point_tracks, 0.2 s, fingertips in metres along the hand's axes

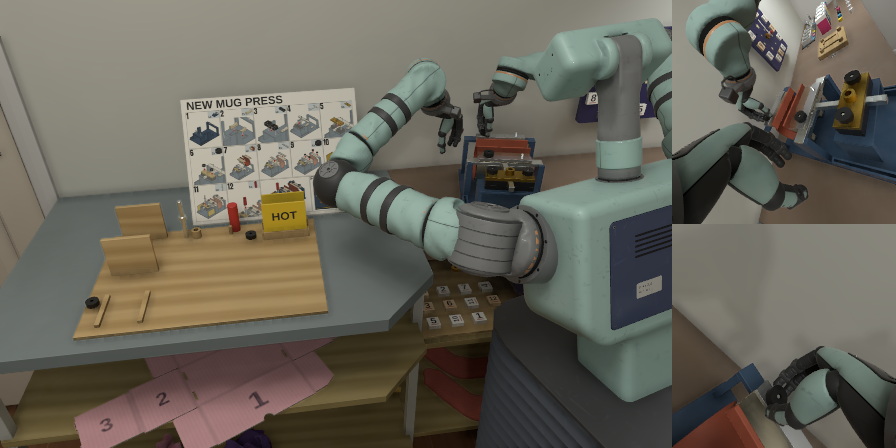R 389 -245 1380, 3 85 53, -7 -53 85, 18, tips 10 24 104, 18 54 106, 3 54 106. L 258 -181 1214, 3 84 55, -66 43 -62, 33, tips 13 -16 104, 18 -62 105, 3 -63 106. Base. Camera 688, -3 -84 -54
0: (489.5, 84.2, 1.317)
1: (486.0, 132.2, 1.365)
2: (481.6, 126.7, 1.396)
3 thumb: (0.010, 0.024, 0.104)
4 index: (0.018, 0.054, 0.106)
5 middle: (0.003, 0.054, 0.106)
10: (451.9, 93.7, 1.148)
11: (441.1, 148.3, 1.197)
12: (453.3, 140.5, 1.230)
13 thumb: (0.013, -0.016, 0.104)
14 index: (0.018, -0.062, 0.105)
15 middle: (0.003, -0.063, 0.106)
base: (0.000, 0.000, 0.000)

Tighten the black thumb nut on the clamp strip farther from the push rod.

0: (489.4, 84.1, 1.315)
1: (482.8, 130.6, 1.373)
2: (484.2, 127.7, 1.388)
3 thumb: (0.016, 0.049, 0.095)
4 index: (0.017, 0.038, 0.099)
5 middle: (0.004, 0.043, 0.101)
10: (451.8, 93.7, 1.148)
11: (441.0, 148.3, 1.197)
12: (453.2, 140.5, 1.230)
13 thumb: (0.013, -0.016, 0.105)
15 middle: (0.004, -0.062, 0.106)
base: (0.000, 0.000, -0.001)
